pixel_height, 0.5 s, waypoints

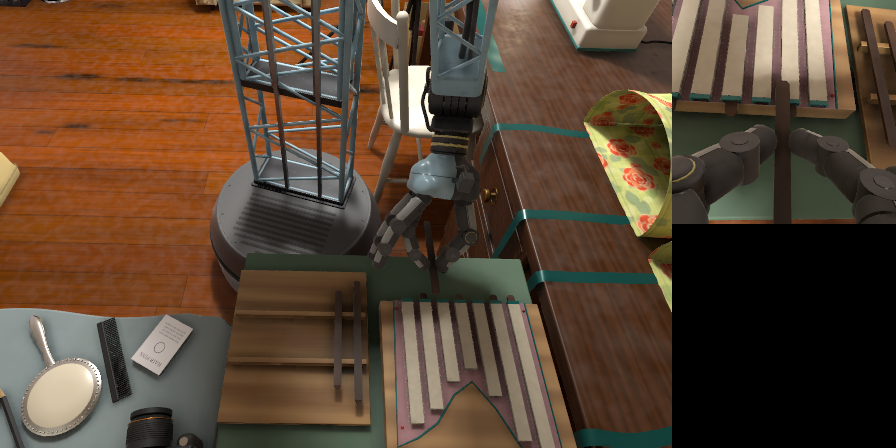R 175 626 378, -9 70 -70, -100 -8 5, 7, tips 0 -17 176, 30 94 176, 0 13 177, -30 95 176. Camera 706, 1 81 58, 100 -2 0

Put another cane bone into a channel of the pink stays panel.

R442251080500500500493t500509497i500500500m500488495r500500500
